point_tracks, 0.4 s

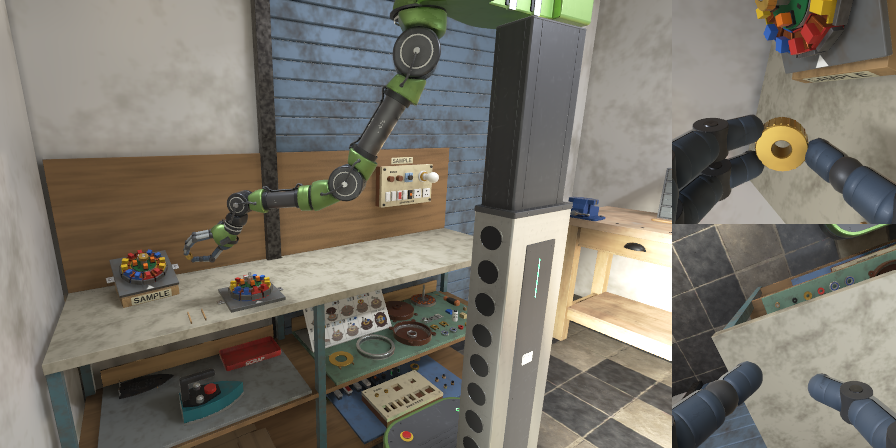R 731 -165 1525, 0 97 23, -96 7 -26, 66, tips 0 -21 146, 12 104 128, -12 21 147. L -461 97 1155, -86 50 -8, 38 74 55, 22, tips 0 20 145, 12 -20 146, -12 -18 146. Base. Camera 519, -1 -97 -23
0: (511.0, 155.1, 1.497)
1: (516.4, 183.5, 1.536)
2: (499.2, 184.3, 1.514)
3: (0.000, -0.021, 0.146)
4: (0.012, 0.104, 0.128)
5: (-0.012, 0.021, 0.147)
10: (224.3, 234.5, 1.165)
11: (194.9, 257.8, 1.167)
12: (187.0, 248.6, 1.144)
13: (0.000, 0.020, 0.145)
14: (0.012, -0.020, 0.146)
15: (-0.012, -0.018, 0.146)
base: (0.000, 0.000, 0.000)

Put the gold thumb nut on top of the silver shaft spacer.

0: (511.0, 155.1, 1.497)
1: (516.3, 183.5, 1.536)
2: (499.2, 184.3, 1.514)
10: (234.3, 233.1, 1.179)
11: (211.7, 264.0, 1.158)
12: (209.2, 262.2, 1.132)
13: (0.000, 0.015, 0.143)
14: (0.012, -0.015, 0.144)
15: (-0.012, -0.015, 0.145)
